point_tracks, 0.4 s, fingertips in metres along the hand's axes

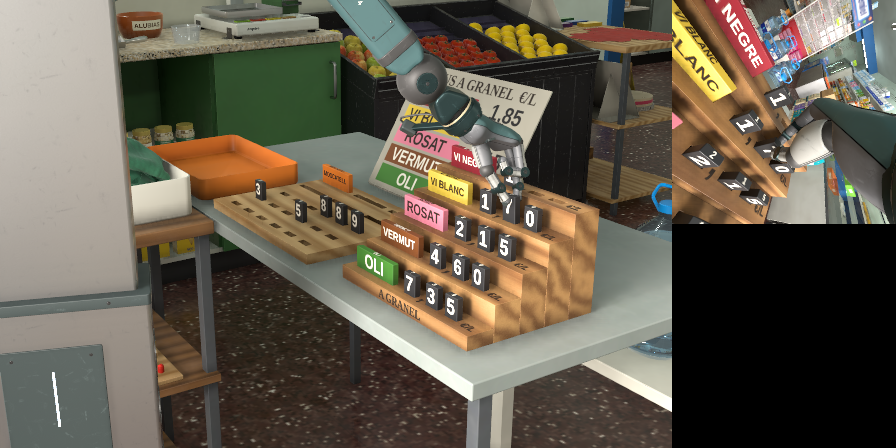R 274 -46 1478, 27 96 5, 86 -26 44, 0, tips 15 36 125, 16 59 126, 7 44 64. Base. Camera 1398, -1 -95 -33
0: (489.6, 119.8, 1.472)
1: (504.4, 195.2, 1.474)
2: (514.3, 192.0, 1.483)
3 thumb: (0.015, 0.036, 0.125)
4 index: (0.016, 0.059, 0.126)
5 middle: (0.007, 0.044, 0.064)
base: (0.000, 0.000, 0.000)

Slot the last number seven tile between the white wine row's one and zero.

0: (490.5, 125.3, 1.473)
1: (505.5, 200.7, 1.475)
2: (515.3, 197.5, 1.483)
3 thumb: (0.016, 0.044, 0.122)
4 index: (0.017, 0.051, 0.123)
